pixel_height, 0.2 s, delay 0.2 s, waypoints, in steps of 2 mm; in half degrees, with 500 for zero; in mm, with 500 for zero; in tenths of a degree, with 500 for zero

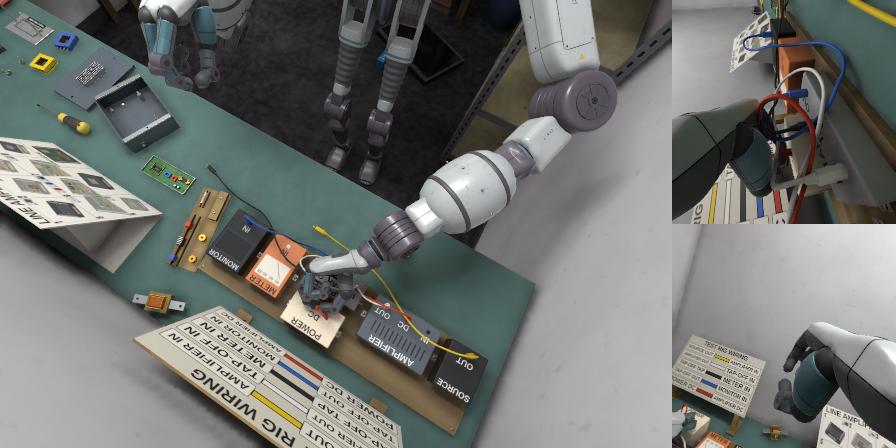R -211 417 364, 4 73 -68, -36 -63 -69, 5, tips 24 40 133, 26 77 135, 9 54 93. L -24 762 57, -28 46 -84, 96 6 -29, 0, tips 20 -45 133, 27 -69 137, 9 -56 78. Base. Camera 1650, 2 94 33, 100 -3 0

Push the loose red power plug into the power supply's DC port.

R193089617500500501501t500499500i500501500m500500499 L316309443500500500500t504504501i499494498m499501511 B500500500
